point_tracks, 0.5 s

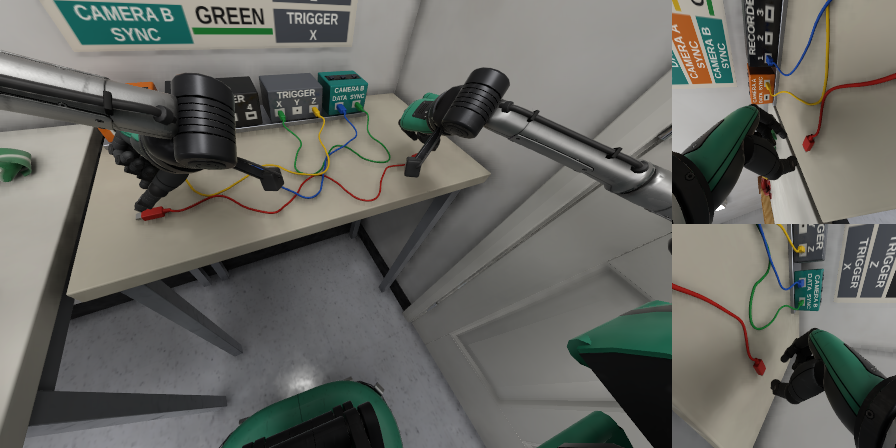R 196 -187 510, 48 12 87, -63 -65 43, 19, tips 15 23 124, 15 71 125, 6 43 74, -10 40 66, -22 39 60. L -288 -48 339, -73 59 34, 36 76 -55, 19, tips 15 -23 124, 15 -71 125, 6 -44 74, -10 -40 66, -21 -39 60. Base. Camera 1138, 10 -61 -79
0: (412.2, 111.2, 0.405)
1: (428.7, 144.5, 0.501)
2: (415.0, 136.2, 0.518)
3: (0.015, 0.023, 0.124)
4: (0.015, 0.071, 0.125)
5: (0.006, 0.043, 0.074)
6: (-0.010, 0.040, 0.066)
7: (-0.022, 0.039, 0.060)
10: (183.3, 133.1, 0.298)
11: (142.3, 200.4, 0.328)
12: (145.0, 182.7, 0.350)
13: (0.015, -0.023, 0.124)
14: (0.015, -0.071, 0.125)
15: (0.006, -0.044, 0.074)
16: (-0.010, -0.040, 0.066)
17: (-0.021, -0.039, 0.060)
base: (0.000, 0.000, 0.000)

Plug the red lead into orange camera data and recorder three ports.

0: (409.8, 113.4, 0.411)
1: (427.6, 146.8, 0.505)
2: (414.6, 138.3, 0.522)
4: (0.015, 0.070, 0.125)
7: (-0.021, 0.039, 0.060)
10: (184.3, 135.1, 0.304)
11: (144.6, 202.9, 0.333)
12: (145.6, 185.6, 0.353)
13: (0.015, -0.022, 0.124)
14: (0.015, -0.070, 0.125)
15: (0.006, -0.044, 0.075)
17: (-0.021, -0.039, 0.059)
